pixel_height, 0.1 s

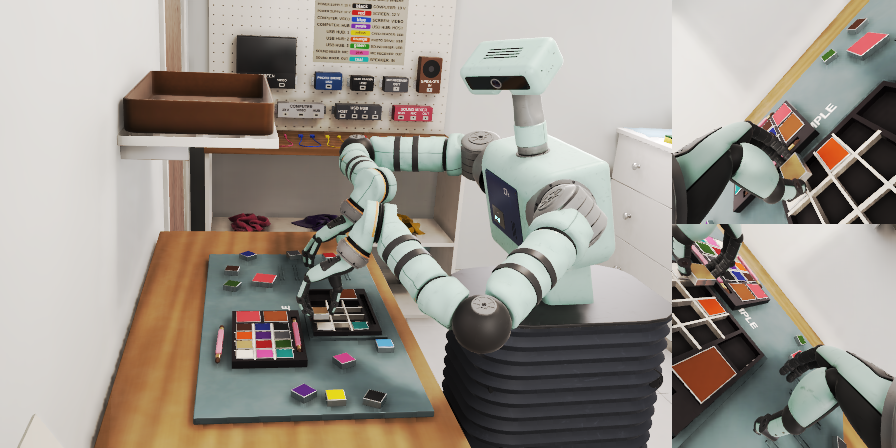R 10 566 1435, 0 100 2, -98 0 -22, 58, tips 13 4 104, 18 74 106, 3 74 105. L -2 574 1235, -1 100 0, 99 1 16, 26, tips 13 -18 105, 17 -57 105, 4 -58 105. Base. Camera 626, 2 31 95, 100 -5 0

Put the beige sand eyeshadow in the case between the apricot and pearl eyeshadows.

R316257060500496500499t500500500i500500500m500500500 L321307049501503500485t500495499i500503499m500503499 B500500500
